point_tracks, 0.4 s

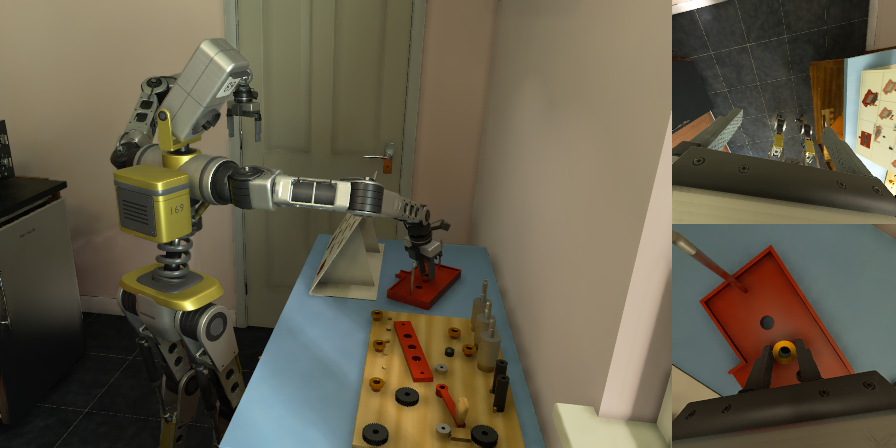R 276 148 1668, 22 83 51, 59 30 -75, 30. L -323 -310 1942, -3 94 35, 85 21 -49, 110. Base. Camera 1626, 3 -94 -35
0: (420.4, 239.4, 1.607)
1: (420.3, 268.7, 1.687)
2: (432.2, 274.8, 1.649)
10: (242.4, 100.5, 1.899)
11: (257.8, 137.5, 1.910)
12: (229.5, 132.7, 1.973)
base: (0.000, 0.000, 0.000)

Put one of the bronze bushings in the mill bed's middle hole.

0: (420.0, 242.5, 1.610)
1: (421.0, 272.2, 1.686)
2: (430.5, 277.1, 1.656)
10: (242.3, 100.5, 1.900)
11: (257.8, 137.5, 1.910)
12: (229.5, 132.7, 1.973)
